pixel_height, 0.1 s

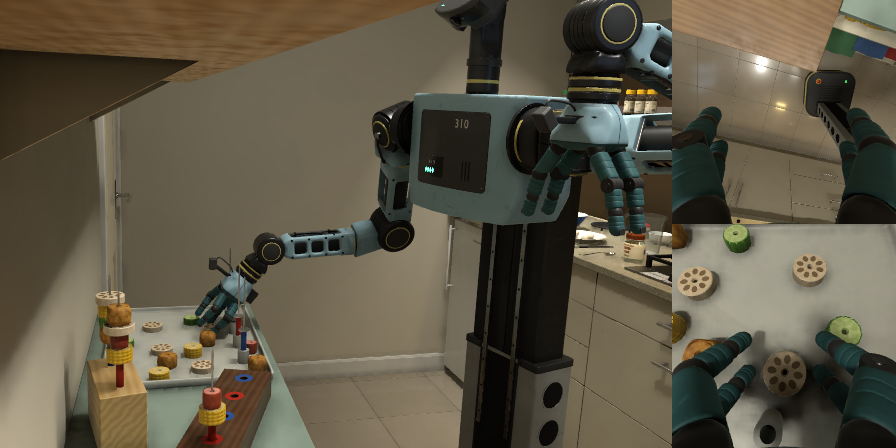R -278 515 1485, -62 77 -17, -26 0 96, 58, tips 19 -37 131, 19 37 131, -19 37 131, -19 -37 131. L 304 121 799, 0 100 0, -50 0 86, 112, tips 19 66 131, 19 -66 131, -19 -66 131, -19 66 131. Base. Camera 548, 1 18 98, 100 -4 0

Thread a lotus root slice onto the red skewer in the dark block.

R206320034500500500499t500502500i500498500m500498500r500502500 L580213428 B500500500
